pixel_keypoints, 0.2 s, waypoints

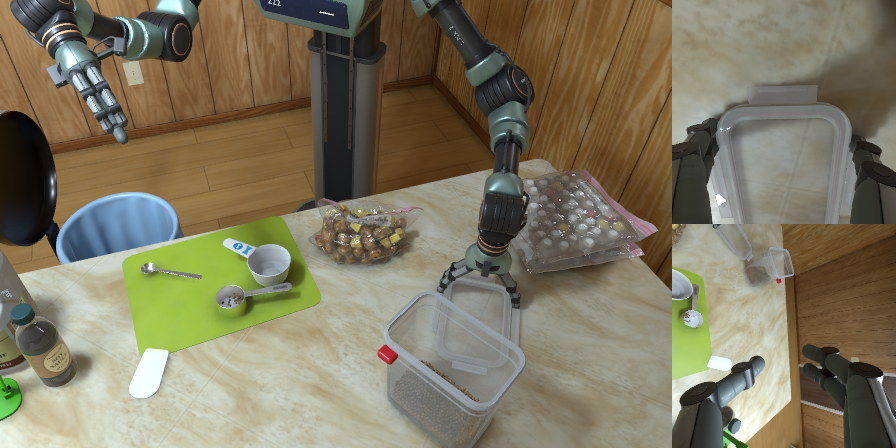R -341 -150 889, 54 84 -9, 17 -21 -96, 40, tips 0 -30 145, 12 28 146, -12 28 146. L 303 147 1214, 0 71 71, 94 24 -24, 126, tips 0 78 144, 12 -77 145, -12 -77 145. Camera 974, 0 -71 -71

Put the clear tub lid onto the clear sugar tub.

R243262500t500500500i500500500m500500500 L652545500674614500609589499t500485505i500512504m500515505
